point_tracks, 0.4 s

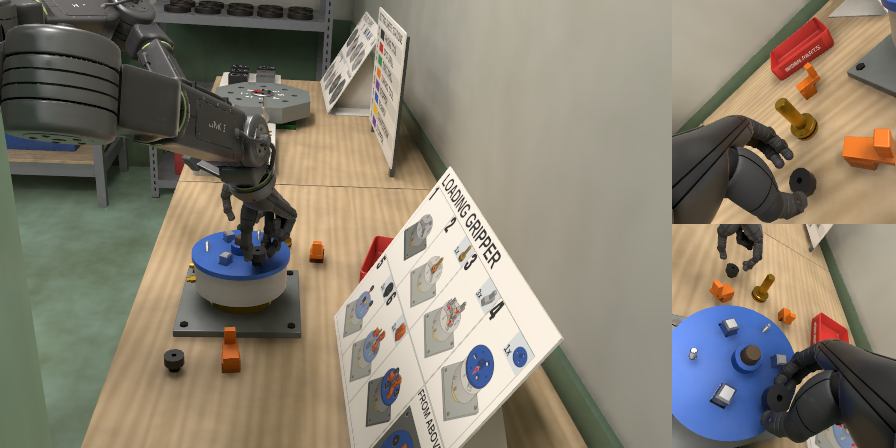R -115 41 983, -17 95 28, 53 -15 83, 28, tips 14 20 104, 20 60 105, 6 61 105, -9 34 48, -18 33 43. L -176 -16 1266, -6 91 40, -100 -2 -10, 33, tips 12 -17 104, 20 -63 105, 5 -62 105, -8 -33 56, -18 -33 50. Base. Camera 1447, 7 -90 -43
0: (268.4, 172.1, 0.949)
1: (246.9, 253.4, 0.963)
2: (267.1, 247.4, 1.003)
3: (0.014, 0.020, 0.104)
4: (0.020, 0.060, 0.105)
5: (0.006, 0.061, 0.105)
6: (-0.009, 0.034, 0.048)
7: (-0.018, 0.033, 0.043)
10: (243.2, 154.9, 1.218)
11: (228.9, 214.5, 1.264)
12: (257.0, 215.2, 1.269)
13: (0.012, -0.017, 0.104)
14: (0.020, -0.063, 0.105)
15: (0.005, -0.062, 0.105)
16: (-0.008, -0.033, 0.056)
17: (-0.018, -0.033, 0.050)
base: (0.000, 0.000, 0.000)

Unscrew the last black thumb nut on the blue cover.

0: (272.9, 176.9, 0.931)
1: (242.7, 246.0, 0.982)
2: (270.8, 253.2, 0.984)
3: (0.012, 0.023, 0.104)
4: (0.020, 0.056, 0.105)
5: (0.006, 0.055, 0.105)
6: (-0.009, 0.034, 0.056)
7: (-0.017, 0.033, 0.050)
10: (243.0, 154.8, 1.218)
11: (228.7, 214.4, 1.264)
12: (256.8, 215.1, 1.269)
13: (0.012, -0.016, 0.104)
14: (0.020, -0.062, 0.105)
